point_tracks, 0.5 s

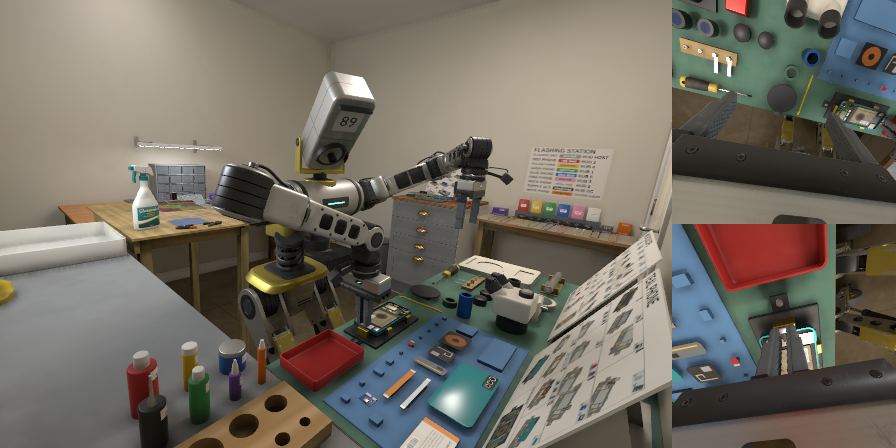R 67 226 748, 0 96 29, -73 -19 65, 8. L 381 -7 919, -6 97 22, -65 13 -75, 110. Base. Camera 430, 6 -97 -22
0: (364.3, 272.1, 0.714)
1: (367.9, 320.6, 0.739)
2: (358.5, 316.0, 0.757)
10: (471.9, 179.3, 0.892)
11: (457.5, 223.5, 0.870)
12: (472.7, 218.0, 0.968)
base: (0.000, 0.000, 0.000)

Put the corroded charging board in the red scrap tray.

0: (327.1, 283.6, 0.629)
1: (332.2, 337.9, 0.655)
2: (323.1, 332.4, 0.672)
10: (471.6, 179.0, 0.892)
11: (457.3, 223.3, 0.869)
12: (472.4, 217.7, 0.967)
